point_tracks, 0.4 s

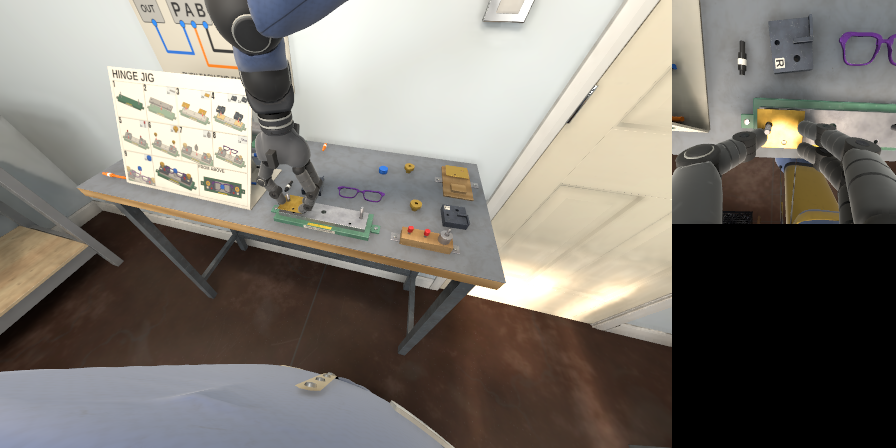R -104 -59 545, 2 67 75, 96 20 -20, 38, tips 0 -33 176, 15 27 178, -15 29 177. Base. Camera 426, 0 -66 -75
0: (282.8, 154.9, 0.456)
1: (281.4, 196.9, 0.551)
2: (303.5, 201.1, 0.539)
3: (0.000, -0.033, 0.176)
4: (0.015, 0.027, 0.178)
5: (-0.015, 0.029, 0.177)
base: (0.000, 0.000, 0.000)

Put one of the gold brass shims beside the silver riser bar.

0: (284.1, 160.3, 0.464)
1: (285.2, 201.2, 0.558)
2: (301.4, 204.3, 0.549)
3: (0.000, -0.027, 0.174)
4: (0.015, 0.021, 0.176)
5: (-0.015, 0.027, 0.177)
